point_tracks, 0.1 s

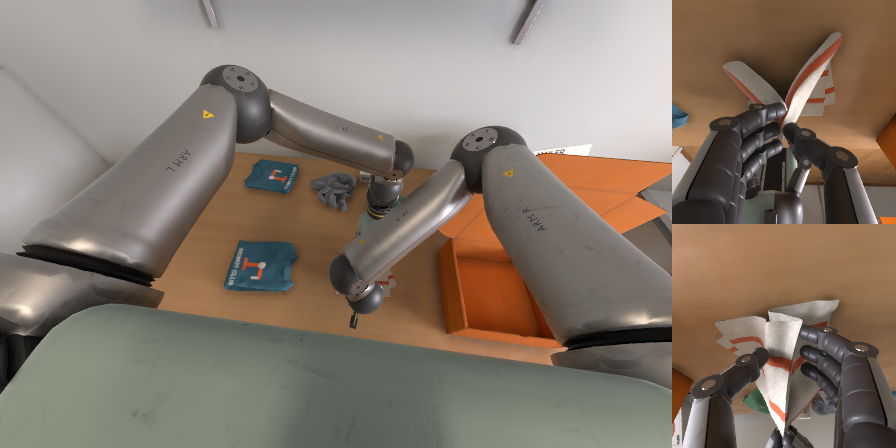R 75 185 677, 8 19 98, -98 -17 11, 32, tips 0 -25 145, 23 24 147, 0 25 146, -23 25 146. L 101 78 669, -5 72 69, 98 17 -11, 1, tips 0 8 144, 23 -8 146, 0 -11 146, -23 -7 146. Base. Head 7 57. Camera 1564, 0 -54 -84
0: (361.1, 287.6, 0.560)
1: (368.4, 285.9, 0.674)
2: (351.2, 282.4, 0.680)
3: (0.000, -0.025, 0.145)
4: (0.023, 0.024, 0.147)
5: (0.000, 0.025, 0.146)
6: (-0.023, 0.025, 0.146)
10: (375.7, 219.6, 0.586)
11: (372.2, 249.6, 0.668)
12: (365.2, 248.3, 0.670)
13: (0.000, 0.008, 0.144)
14: (0.023, -0.008, 0.146)
15: (0.000, -0.011, 0.146)
16: (-0.023, -0.007, 0.146)
base: (0.000, 0.000, 0.000)
head: (0.129, 0.999)

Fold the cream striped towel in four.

0: (361.4, 287.9, 0.560)
1: (367.4, 285.9, 0.675)
2: (352.6, 282.8, 0.680)
3: (0.000, -0.021, 0.144)
4: (0.023, 0.021, 0.146)
5: (0.000, 0.022, 0.146)
6: (-0.023, 0.023, 0.146)
10: (375.7, 219.5, 0.586)
11: (372.1, 249.6, 0.668)
12: (365.4, 248.3, 0.670)
13: (0.000, 0.006, 0.143)
14: (0.023, -0.007, 0.145)
15: (0.000, -0.008, 0.145)
16: (-0.023, -0.007, 0.145)
head: (0.130, 0.998)
